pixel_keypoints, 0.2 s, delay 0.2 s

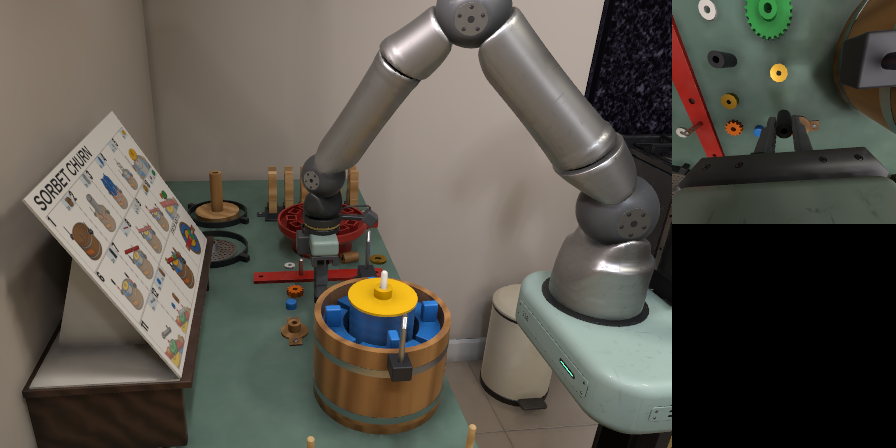R -30 119 1069, -4 91 41, 14 41 -90, 21. Base. Camera 632, 3 -91 -41

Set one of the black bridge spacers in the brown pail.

R499440449496530444498537460 B500500500
